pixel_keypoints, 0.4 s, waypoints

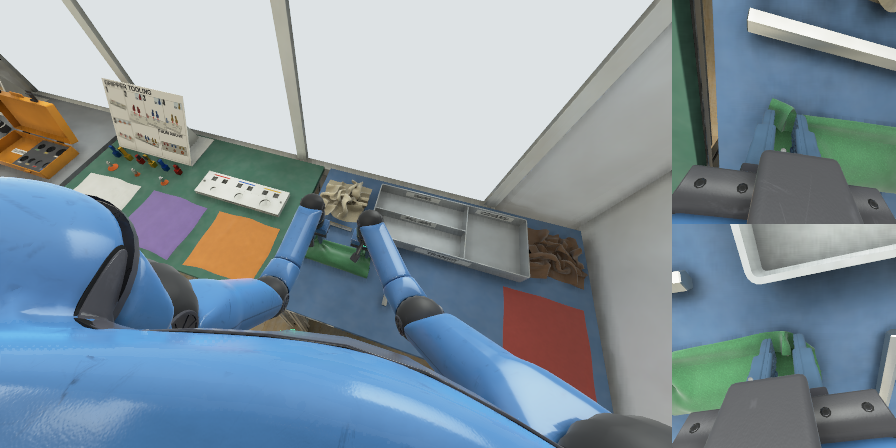R 102 108 956, 0 51 86, 95 27 -16, 22. L -73 55 986, 0 51 86, 95 27 -16, 22. Base. Camera 896, 0 -51 -86

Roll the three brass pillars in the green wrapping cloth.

R530514503522534503532539503 L479492503486518503476514503 B500500500
